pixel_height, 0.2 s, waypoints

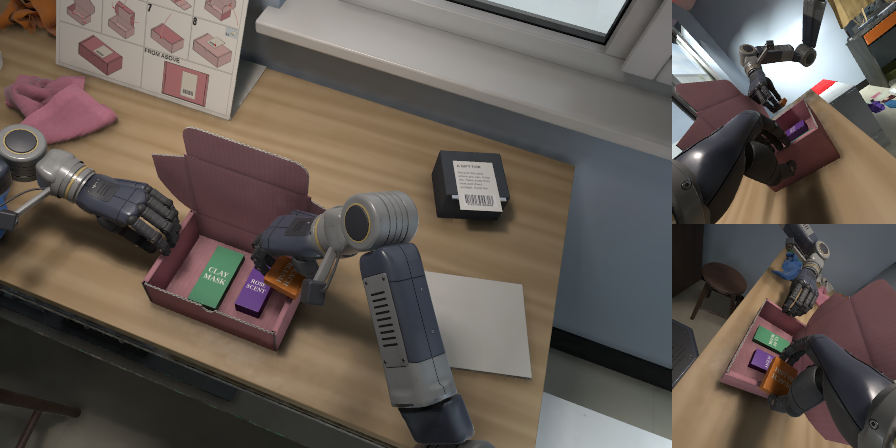R -18 693 384, 0 100 0, -88 1 47, 51, tips 15 13 124, 24 79 125, 6 79 125, -10 42 56, -22 42 51. L -229 735 450, 51 84 -18, -79 54 29, 24, tips 15 -28 124, 21 -66 125, 4 -67 125, -12 -67 121, -27 -68 109. Base. Camera 807, 7 82 57, 100 -8 0

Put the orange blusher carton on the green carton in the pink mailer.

R211246109500484500485t500512499i499494500m500494498r501499501l501499501 L156247067500500502497t500499500i501503500m501504500r500500500l500500500 B500500500
